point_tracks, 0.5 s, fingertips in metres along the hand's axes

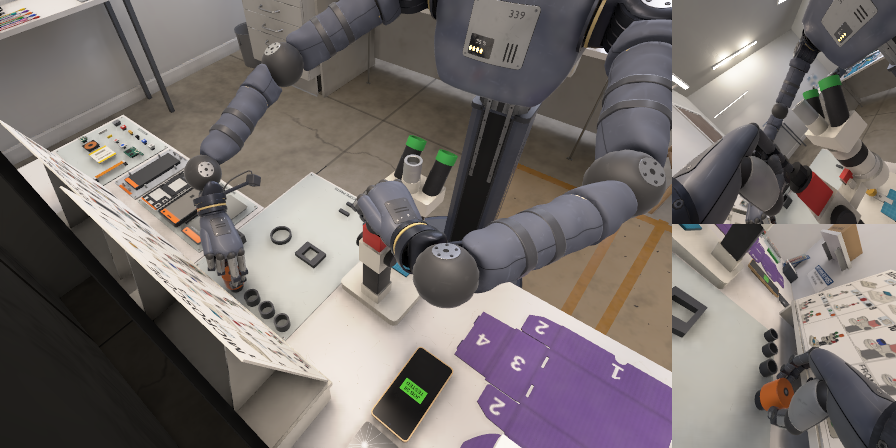R -221 108 859, -8 84 54, 51 50 -70, 36, tips 15 19 124, 24 70 125, 7 70 125, -10 40 61, -21 39 55. L 71 -16 658, -21 15 97, 25 96 -10, 0, tips 21 -44 80, 17 -47 124, 6 -44 74, -10 -40 66, -22 -39 60. Base. Camera 754, -5 -66 -75
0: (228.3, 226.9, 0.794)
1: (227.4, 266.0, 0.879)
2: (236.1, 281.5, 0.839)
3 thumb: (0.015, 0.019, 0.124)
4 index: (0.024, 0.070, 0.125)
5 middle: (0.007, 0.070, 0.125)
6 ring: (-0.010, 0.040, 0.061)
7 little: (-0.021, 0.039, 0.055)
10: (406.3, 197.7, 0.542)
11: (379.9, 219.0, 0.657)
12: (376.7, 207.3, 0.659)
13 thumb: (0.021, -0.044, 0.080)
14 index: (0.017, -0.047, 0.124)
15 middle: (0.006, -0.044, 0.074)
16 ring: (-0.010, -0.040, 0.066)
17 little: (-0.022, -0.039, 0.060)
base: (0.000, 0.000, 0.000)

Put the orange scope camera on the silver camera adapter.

0: (230.2, 187.3, 0.716)
1: (230.2, 236.5, 0.795)
2: (237.5, 247.6, 0.766)
3 thumb: (0.016, 0.037, 0.120)
4 index: (0.023, 0.062, 0.123)
5 middle: (0.006, 0.062, 0.123)
6 ring: (-0.010, 0.042, 0.056)
7 little: (-0.021, 0.040, 0.052)
10: (406.6, 197.3, 0.542)
11: (380.1, 218.7, 0.657)
12: (376.9, 207.0, 0.659)
13 thumb: (0.022, -0.045, 0.081)
14 index: (0.017, -0.049, 0.125)
15 middle: (0.006, -0.043, 0.074)
base: (0.000, 0.000, -0.001)
